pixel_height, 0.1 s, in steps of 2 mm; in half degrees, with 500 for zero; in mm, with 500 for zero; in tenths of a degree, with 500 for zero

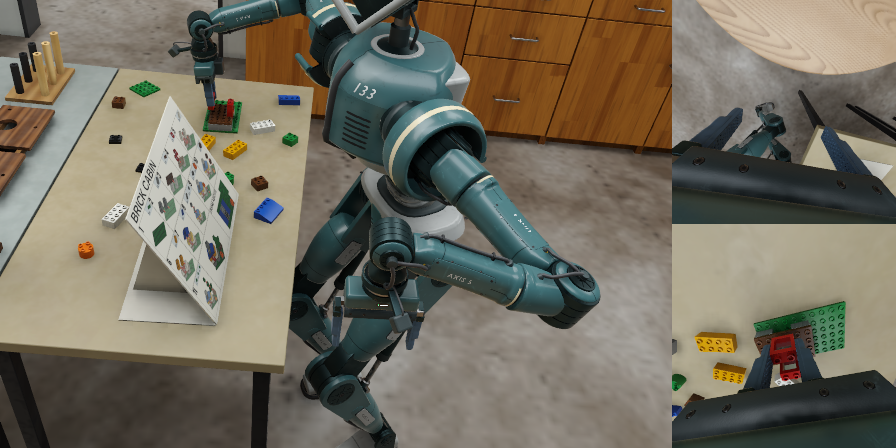R -250 965 1637, 12 99 0, -1 0 100, 31. L 142 844 718, 1 100 0, -100 1 -1, 110. Base. Camera 1802, 6 64 76, 100 -10 0

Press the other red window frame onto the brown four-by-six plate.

R211098418500499500490 B500500500
